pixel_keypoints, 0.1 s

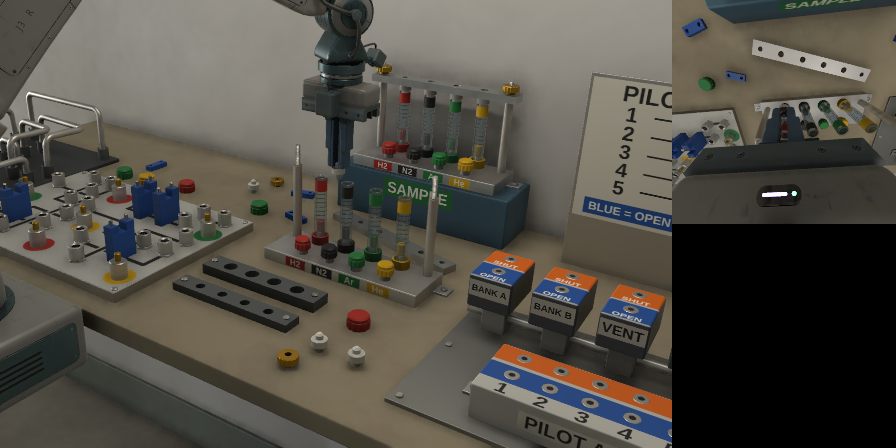R 5 -101 1156, -3 91 40, 84 24 -49, 8. Base. Camera 1369, 3 -92 -40

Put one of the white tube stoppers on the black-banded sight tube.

R514271456505390457518394460 B500500500
